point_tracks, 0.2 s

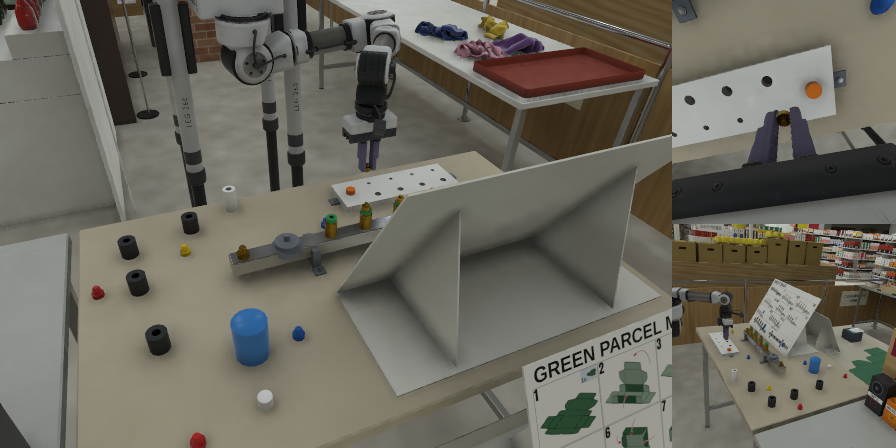R 72 -137 1109, -1 80 59, -93 21 -31, 15. Base. Camera 1482, 2 -80 -60
0: (369.3, 114.9, 1.037)
1: (373.2, 162.3, 1.114)
2: (359.4, 165.0, 1.103)
base: (0.000, 0.000, 0.000)

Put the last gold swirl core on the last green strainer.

0: (362.8, 116.5, 0.987)
1: (365.9, 166.3, 1.063)
2: (354.3, 168.5, 1.054)
